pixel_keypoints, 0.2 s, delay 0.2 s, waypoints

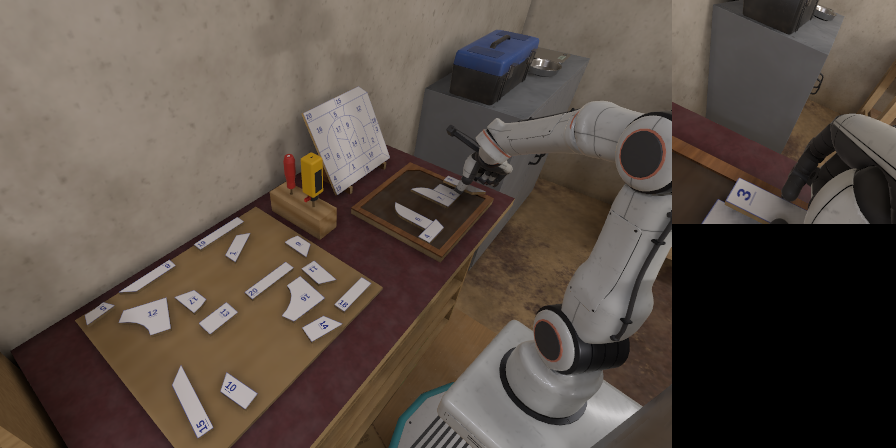R 384 -112 1164, -23 61 76, 63 -50 59, 11, tips 25 44 155, 25 88 156, 9 64 89, -15 60 80, -31 60 72. Base. Camera 744, 1 -74 -67

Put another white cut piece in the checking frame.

R647400509626445512629442506t501514494i502487494m500500500r500500500l501500500 B500500500
